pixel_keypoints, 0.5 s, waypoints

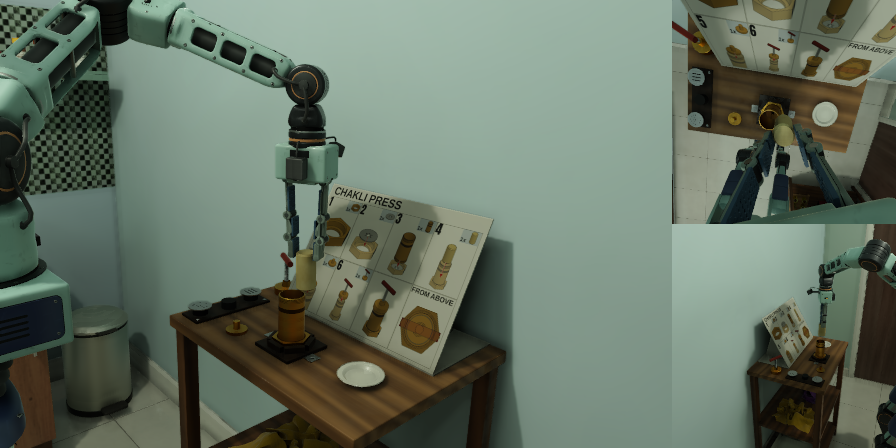R -54 40 988, -2 97 26, 93 12 -36, 35. Base. Camera 501, 4 -97 -25

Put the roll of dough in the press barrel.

R457436525444530521469535527
